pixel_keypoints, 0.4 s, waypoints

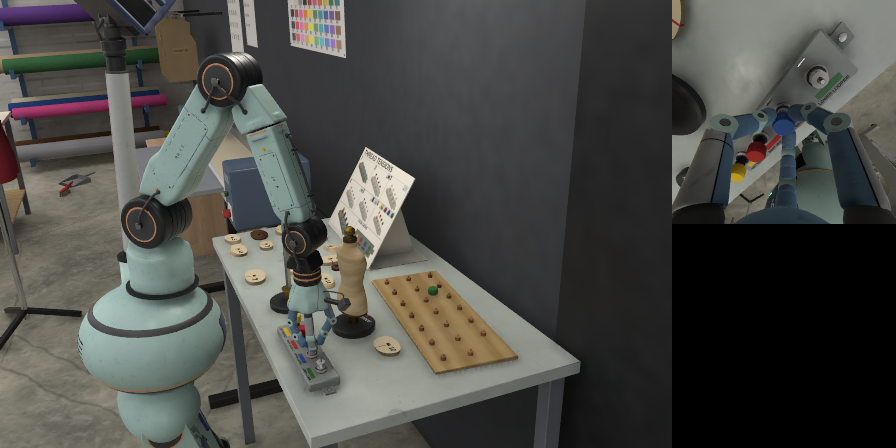R -53 260 1365, 5 94 35, -88 20 -42, 21, tips 0 -18 146, 17 4 146, -13 15 146. Base. Camera 782, -5 -93 -35

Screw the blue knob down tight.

R472600501487667504463679498t500490501i509510500m488501500 B500500500
